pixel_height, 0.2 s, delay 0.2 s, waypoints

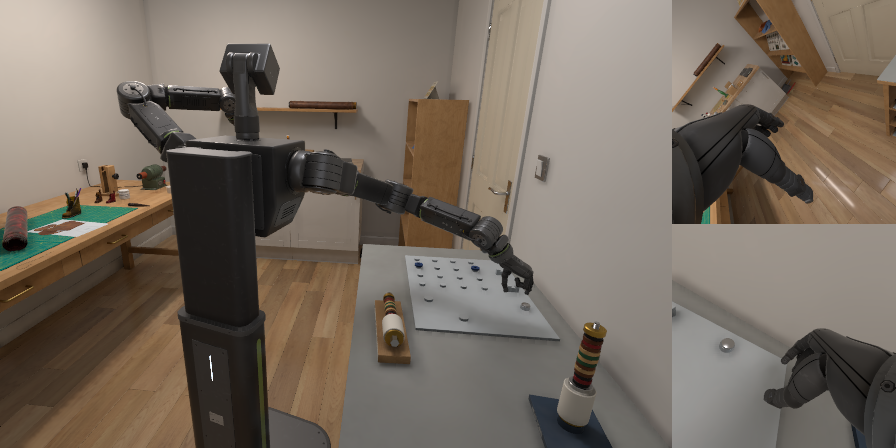R 522 513 976, 7 100 6, 95 -5 -31, 27, tips 13 12 105, 13 66 106, 6 37 62, -9 34 55, -18 33 50. L -330 193 1497, 0 100 0, -38 0 -93, 81, tips 13 10 103, 18 -89 104, 3 -89 105, -11 -90 102, -24 -88 86. Base. Camera 626, 1 31 95, 100 -2 0

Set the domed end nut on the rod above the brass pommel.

R523294060492469507499t500500500i500500500m500500499r500500500l500500498 L249147433500500500500 B499500500
